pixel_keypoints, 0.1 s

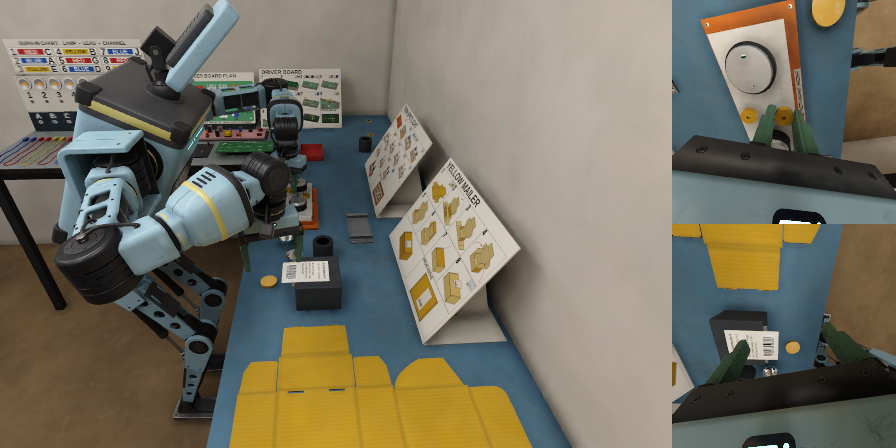R -136 80 847, -2 84 54, -94 16 -29, 102. L -156 -117 1304, -2 83 55, -94 -19 26, 24. Base. Camera 700, 1 -84 -55

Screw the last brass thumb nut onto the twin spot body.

L451398503450447501456448505 B500500500
